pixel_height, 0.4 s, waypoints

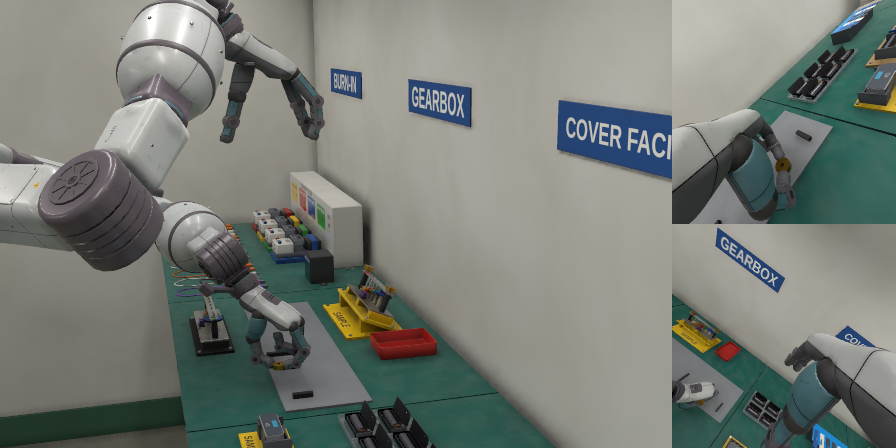R -115 153 1408, 0 100 0, 94 0 34, 119, tips 21 -14 152, 30 130 154, 6 130 155. L -127 652 1590, 3 100 -4, -97 4 23, 9, tips 24 -36 133, 26 -76 135, 9 -54 83. Base. Camera 691, -1 22 98, 100 2 0

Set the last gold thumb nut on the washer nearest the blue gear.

R268129538500500500500 L258342067501501500491t501496498i501505498m500500497 B500500500
